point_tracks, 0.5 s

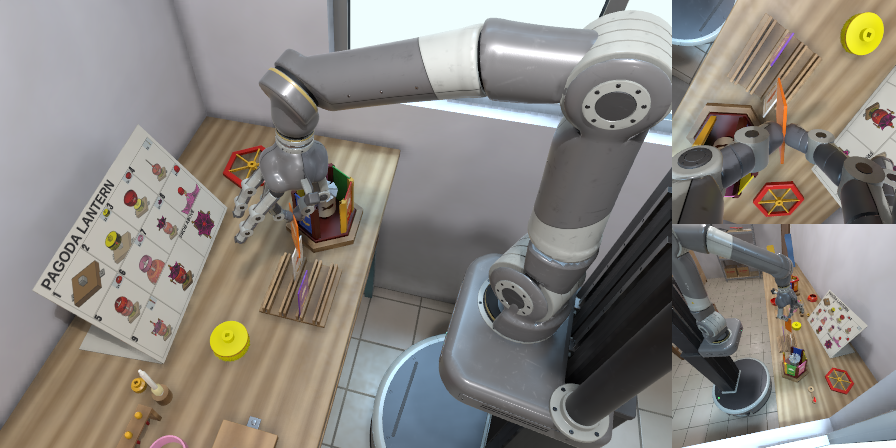R -80 -21 904, -9 62 78, -95 19 -26, 0, tips 0 -12 175, 30 103 173, 0 8 177, -30 95 176. Base. Camera 970, -2 -61 -79
0: (293.1, 165.5, 0.810)
1: (297.1, 210.4, 0.906)
2: (286.6, 212.4, 0.901)
3: (0.000, -0.012, 0.175)
4: (0.030, 0.103, 0.173)
5: (0.000, 0.008, 0.177)
6: (-0.030, 0.095, 0.176)
base: (0.000, 0.000, 0.000)

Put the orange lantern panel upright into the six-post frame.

0: (312.6, 135.5, 0.847)
1: (313.0, 182.0, 0.942)
2: (307.3, 187.9, 0.931)
3: (0.000, 0.000, 0.170)
4: (0.030, 0.101, 0.174)
5: (0.000, -0.010, 0.168)
6: (-0.030, 0.094, 0.176)
